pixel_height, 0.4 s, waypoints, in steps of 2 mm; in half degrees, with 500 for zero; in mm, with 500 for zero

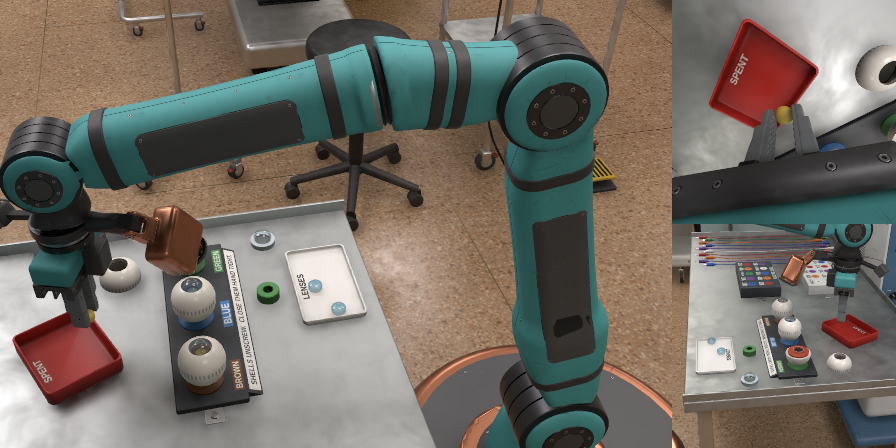R -308 725 714, 0 100 1, 11 -1 99, 19. Camera 1655, 1 63 78, 100 -1 0

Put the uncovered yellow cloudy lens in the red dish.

R070332456499497501497
